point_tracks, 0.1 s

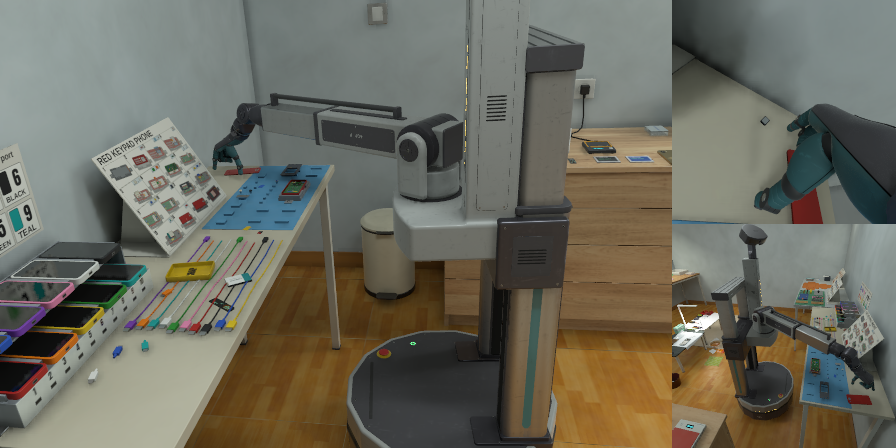R -379 -191 1961, 4 91 42, -89 -16 42, 62, tips 16 -7 123, 16 103 119, 6 36 87, -8 30 76, -19 31 70. Base. Camera 1405, -7 -91 -40
0: (222.0, 134.7, 1.910)
1: (236.0, 169.5, 1.943)
2: (217.0, 166.8, 1.978)
3: (0.016, -0.007, 0.123)
4: (0.016, 0.103, 0.119)
5: (0.006, 0.036, 0.087)
6: (-0.008, 0.030, 0.076)
7: (-0.019, 0.031, 0.070)
base: (0.000, 0.000, 0.000)

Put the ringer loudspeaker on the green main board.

0: (220.3, 133.6, 1.909)
1: (234.2, 168.5, 1.942)
2: (215.4, 165.7, 1.978)
3: (0.015, -0.006, 0.122)
4: (0.015, 0.101, 0.120)
6: (-0.009, 0.032, 0.078)
7: (-0.018, 0.032, 0.070)
